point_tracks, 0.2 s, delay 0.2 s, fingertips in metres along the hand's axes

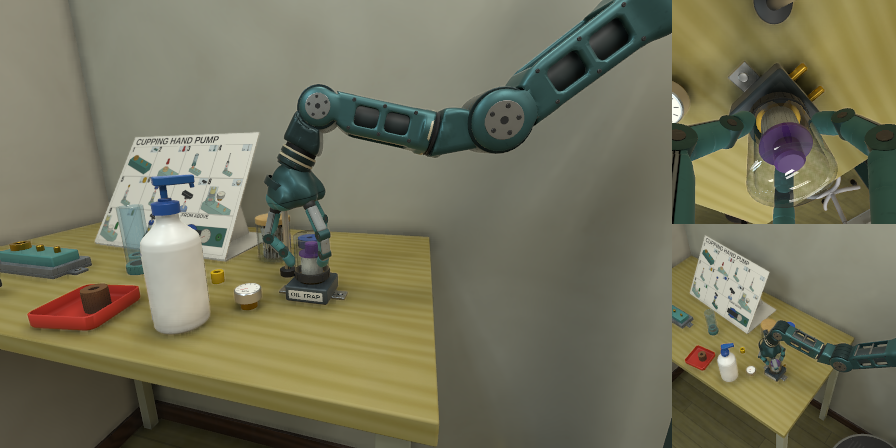R -44 54 549, 21 94 25, 98 -22 1, 55, tips 0 -36 152, 31 18 152, -31 18 152. Base. Camera 261, -2 -97 -24
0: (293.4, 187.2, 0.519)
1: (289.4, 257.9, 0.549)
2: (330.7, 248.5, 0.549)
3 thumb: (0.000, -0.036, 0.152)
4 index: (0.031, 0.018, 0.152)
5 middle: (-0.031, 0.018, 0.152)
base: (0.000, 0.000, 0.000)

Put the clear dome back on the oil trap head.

0: (293.2, 188.3, 0.522)
1: (288.3, 258.8, 0.552)
2: (331.7, 248.9, 0.552)
3 thumb: (0.000, -0.039, 0.152)
4 index: (0.032, 0.019, 0.152)
5 middle: (-0.033, 0.020, 0.153)
